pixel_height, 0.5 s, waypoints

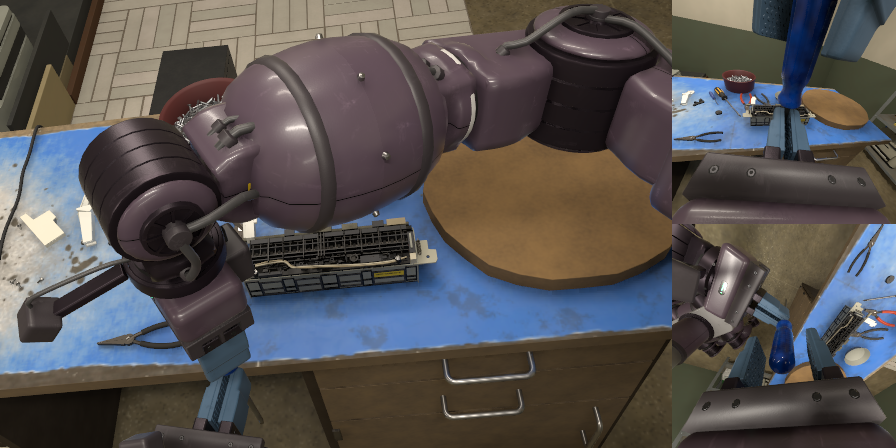R -161 478 249, -6 100 -5, -59 1 81, 52. L -162 566 239, 16 1 99, 99 0 -16, 5. Camera 801, -9 80 59, 99 11 0

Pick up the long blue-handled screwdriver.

R208331323507502493500 L230385235500500500495
